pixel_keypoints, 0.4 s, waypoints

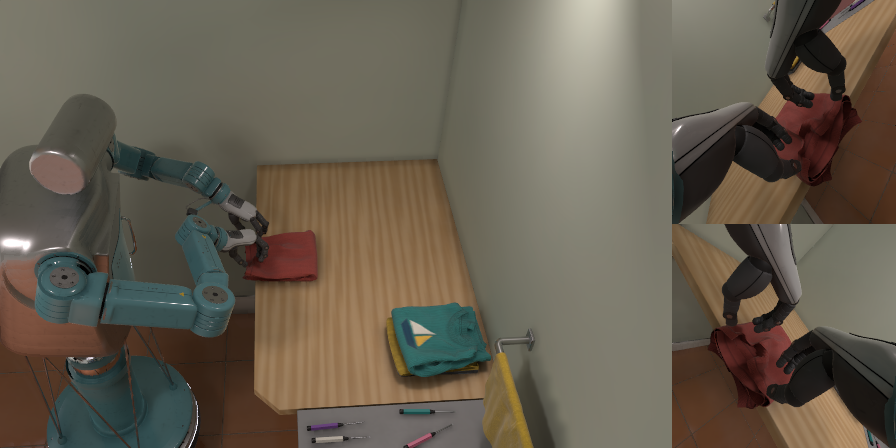R -230 95 1862, 22 67 71, 87 -46 18, 29, tips 15 25 124, 21 69 125, 4 69 125. L -237 27 1932, 21 68 70, -93 -9 36, 28, tips 15 -26 124, 21 -68 126, 4 -68 126. Base. Camera 2220, 2 -71 -71

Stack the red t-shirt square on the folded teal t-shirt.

R395508498403558498422541497t500496500i500505500m500505500 L397468499406511500422511497t500503500i500496500m500497500 B500500500
